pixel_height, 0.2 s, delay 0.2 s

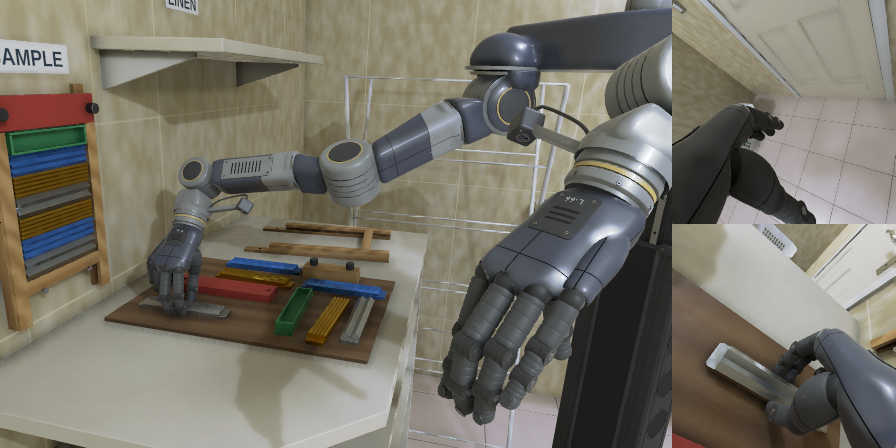R -261 402 830, 1 100 0, -24 0 -97, 28, tips 15 24 124, 24 66 126, 6 67 125, -10 40 65, -22 39 59. L 141 205 335, 0 100 0, 85 0 52, 96, tips 15 12 123, 21 -106 124, 4 -106 125, -13 -107 122, -28 -104 102. Base. Camera 426, 1 28 96, 100 -4 0

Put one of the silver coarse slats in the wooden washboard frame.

R183299030500500500484t502518496i499490497m500491497r500500495l501501496 L511364221 B500500500
